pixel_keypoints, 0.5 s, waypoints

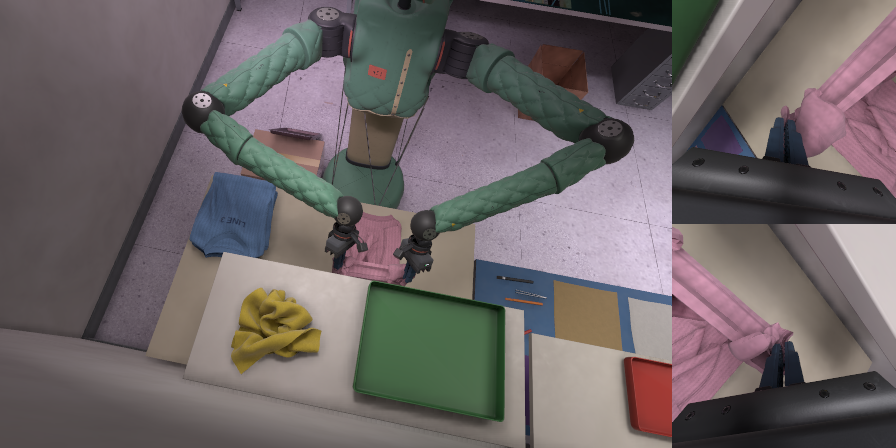R 8 129 1156, -12 80 59, -61 41 -68, 5. L 229 171 1147, -13 80 58, -37 -59 72, 4. Camera 1434, 4 -38 -93

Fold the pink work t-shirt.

R506518509503560504500563510 L579539509568578505570583511
